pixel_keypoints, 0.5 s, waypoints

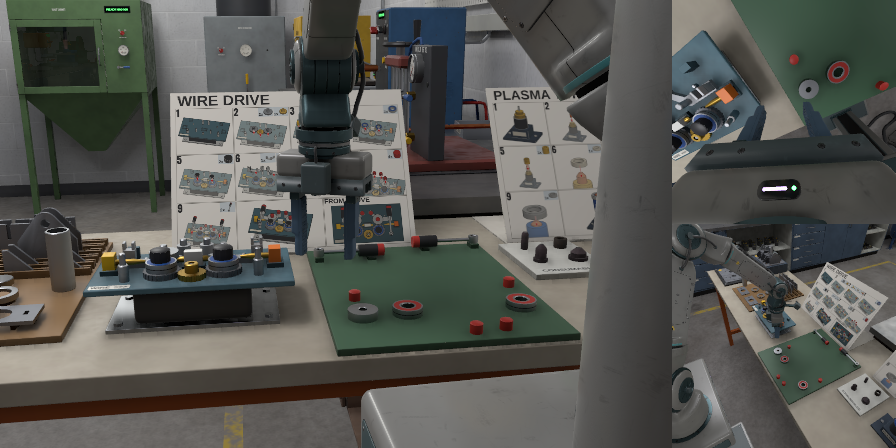R -14 29 858, 0 97 26, 96 7 -28, 54. Base. Camera 358, -1 -96 -27

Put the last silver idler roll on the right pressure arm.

R526446500499578504553589496 B500500500
